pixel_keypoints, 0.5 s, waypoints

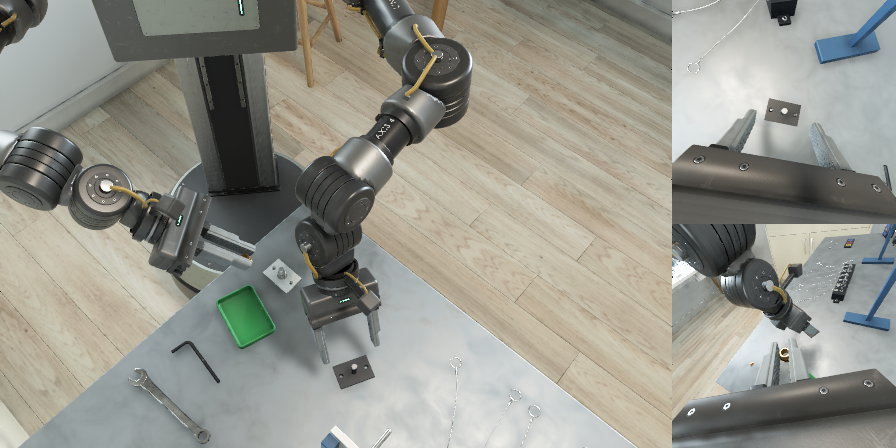R -133 46 854, 84 39 38, -14 83 -53, 13. L 22 193 943, 16 86 48, -94 29 -21, 75. Camera 959, 2 -54 -84

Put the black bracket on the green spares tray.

R329498500409537496406555504 L506627528490729527543700526
